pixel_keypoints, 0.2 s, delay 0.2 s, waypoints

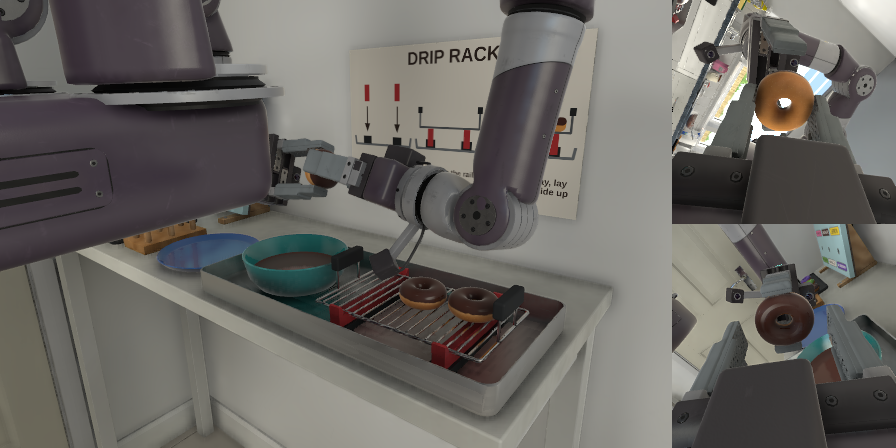R 2 -67 610, -68 -27 68, 66 20 73, 75. L -24 -74 633, 75 5 -66, 16 -98 11, 49. Base. Camera 298, -4 -96 -29

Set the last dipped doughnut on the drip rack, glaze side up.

R563447515467402516516432513 L424419501485381501477451502 B500500500
